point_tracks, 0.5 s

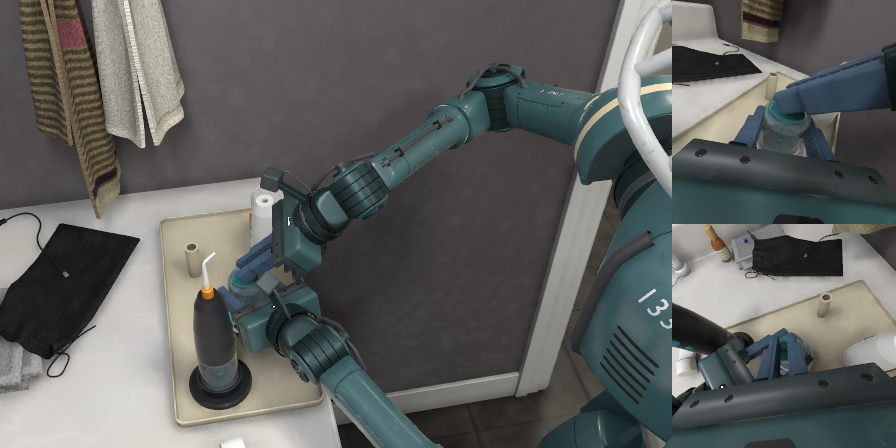R -125 62 1216, -74 50 45, -6 -71 70, 11. L -132 91 1254, -54 -36 76, 83 -38 41, 51. Base. Camera 1012, 1 -70 -71
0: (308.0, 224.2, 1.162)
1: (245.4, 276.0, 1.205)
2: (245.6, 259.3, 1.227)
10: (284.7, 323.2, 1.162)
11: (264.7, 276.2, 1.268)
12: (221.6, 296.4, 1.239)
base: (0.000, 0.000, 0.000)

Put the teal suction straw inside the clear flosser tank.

0: (307.3, 223.3, 1.160)
1: (245.4, 279.5, 1.199)
2: (245.8, 254.7, 1.231)
10: (284.5, 323.4, 1.162)
11: (262.7, 277.4, 1.267)
12: (223.2, 296.1, 1.241)
